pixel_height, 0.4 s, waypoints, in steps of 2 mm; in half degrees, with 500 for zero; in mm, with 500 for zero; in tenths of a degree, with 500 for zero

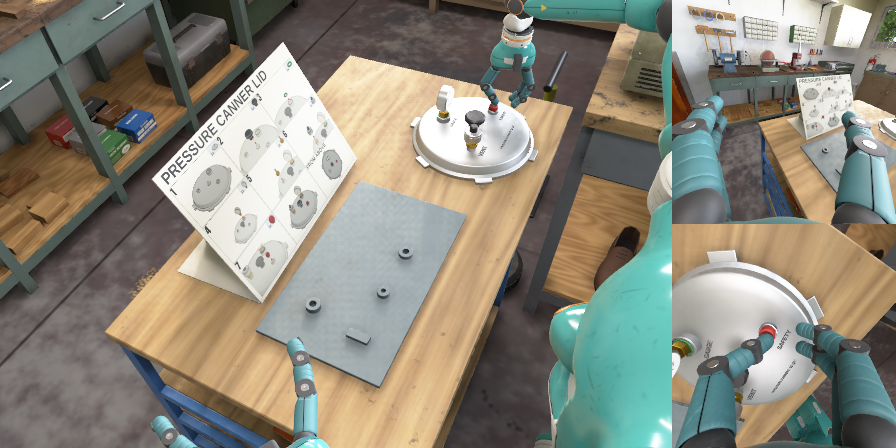R 324 788 1051, -1 100 1, 100 1 2, 24, tips 0 -20 144, 12 21 147, -12 21 146. L -138 528 250, -56 7 83, 83 -3 56, 126, tips 0 75 145, 12 -74 147, -12 -74 147. Base. Camera 1709, -5 75 66, 100 7 0

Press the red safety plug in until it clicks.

R507076487523494503544t500476502i500517500m500518500 L234389591500500500500 B500500500
